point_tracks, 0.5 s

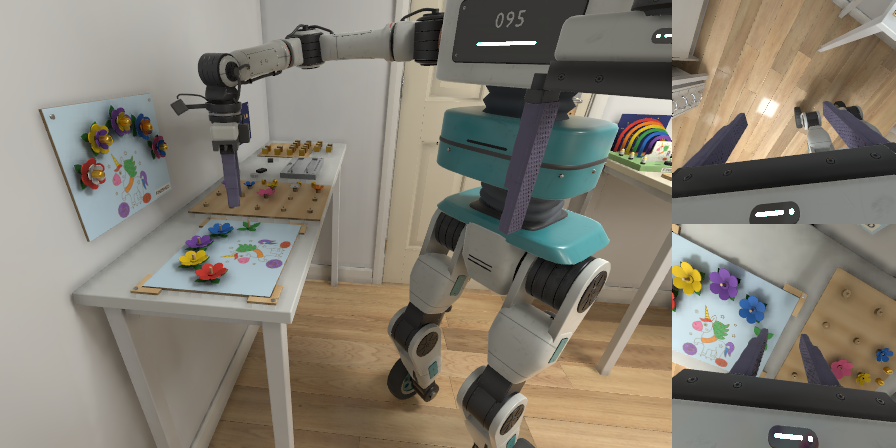R -231 -65 746, -2 89 45, -20 -44 87, 53. L 209 23 266, -2 89 45, -54 -39 75, 128. Base. Camera 352, 2 -89 -45
0: (227.4, 141.9, 0.693)
1: (232.8, 200.8, 0.714)
2: (235.0, 189.1, 0.778)
10: (661.5, 92.6, 0.212)
11: (507.4, 216.7, 0.321)
12: (721.6, 302.8, 0.210)
base: (0.000, 0.000, 0.000)

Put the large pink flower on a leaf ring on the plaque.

0: (254.4, 133.1, 0.801)
1: (259.8, 184.4, 0.823)
2: (257.5, 175.4, 0.886)
10: (661.3, 92.4, 0.212)
11: (507.4, 216.7, 0.321)
12: (721.7, 302.6, 0.210)
